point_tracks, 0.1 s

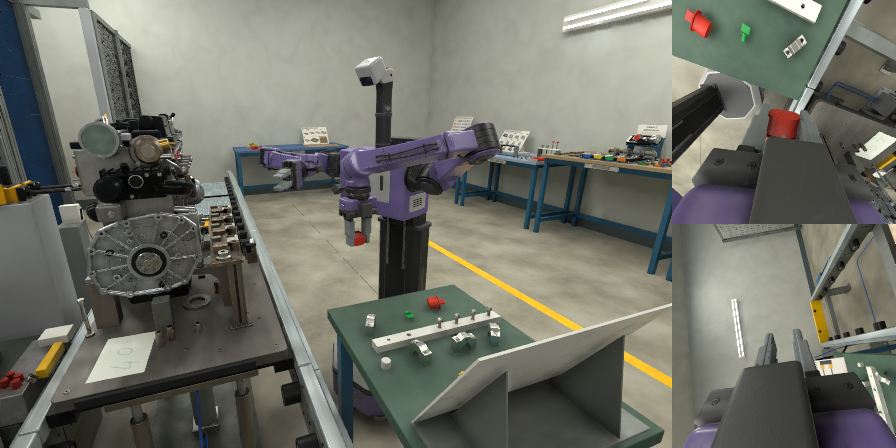R -178 -129 1099, -33 38 -86, 2 92 40, 26. L 62 44 993, 2 95 30, -87 16 -47, 41. Base. Camera 587, -2 -95 -30
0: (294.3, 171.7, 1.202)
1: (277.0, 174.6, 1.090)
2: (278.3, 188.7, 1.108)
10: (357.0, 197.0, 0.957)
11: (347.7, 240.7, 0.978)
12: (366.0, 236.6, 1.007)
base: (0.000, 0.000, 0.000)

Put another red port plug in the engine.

0: (308.6, 182.9, 1.184)
1: (301.6, 188.3, 1.066)
2: (302.3, 202.4, 1.085)
10: (350.7, 191.3, 0.948)
11: (342.3, 234.7, 0.976)
12: (359.3, 232.4, 0.992)
